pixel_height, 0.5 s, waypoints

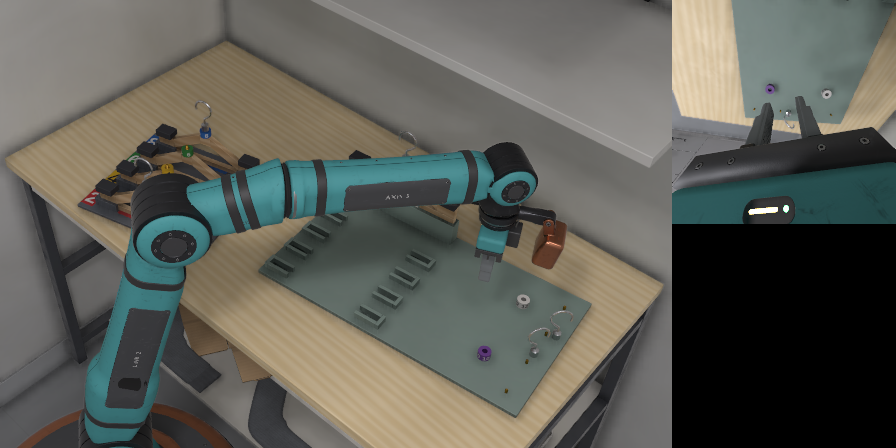R 307 1173 1110, 0 100 0, 30 0 95, 32. Camera 1376, 2 69 72, 100 -3 0

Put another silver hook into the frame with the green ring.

R542308142499490500500
